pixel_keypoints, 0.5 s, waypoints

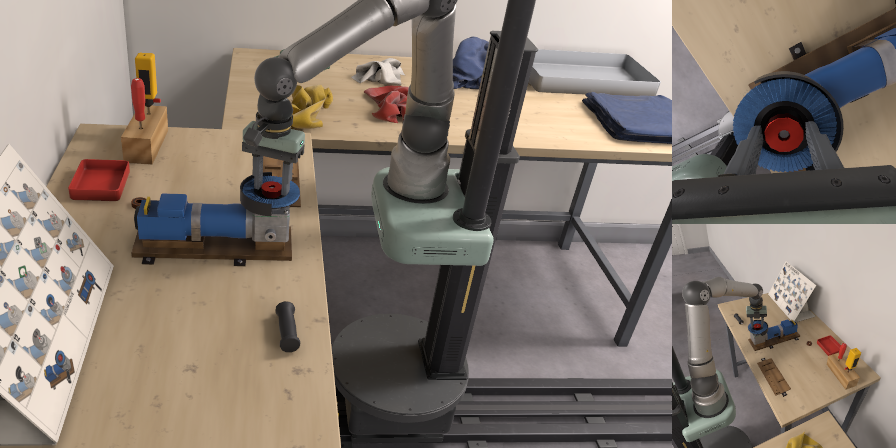R -127 -78 1367, -8 82 56, -95 -23 20, 47. Camera 847, 8 -83 -55

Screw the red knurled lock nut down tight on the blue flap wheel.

R437359501449433521421449479
